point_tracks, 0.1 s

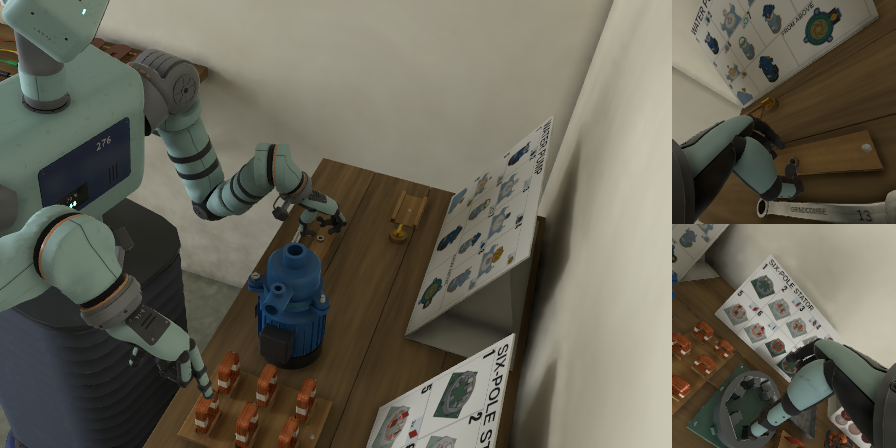R -193 178 787, -8 74 66, 92 31 -24, 61, tips 13 -11 103, 13 89 104, 5 36 62. L -29 22 1342, -7 74 67, -97 11 -23, 14, tips 14 -21 90, 14 -58 92, 5 -37 63. Base. Camera 938, 8 -74 -67
0: (160.5, 307.9, 0.707)
1: (140.3, 363.2, 0.797)
2: (200.0, 388.8, 0.777)
3: (0.013, -0.011, 0.103)
4: (0.013, 0.089, 0.104)
5: (0.005, 0.036, 0.062)
10: (324.0, 187.1, 1.263)
11: (311.9, 235.0, 1.339)
12: (328.4, 233.1, 1.346)
13: (0.014, -0.021, 0.090)
14: (0.014, -0.058, 0.092)
15: (0.005, -0.037, 0.063)
base: (0.000, 0.000, 0.000)

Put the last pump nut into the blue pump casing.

0: (160.0, 308.4, 0.707)
1: (140.0, 363.7, 0.796)
2: (199.3, 389.1, 0.777)
3: (0.012, -0.010, 0.104)
10: (323.3, 188.2, 1.262)
11: (311.5, 236.5, 1.337)
12: (327.4, 232.7, 1.349)
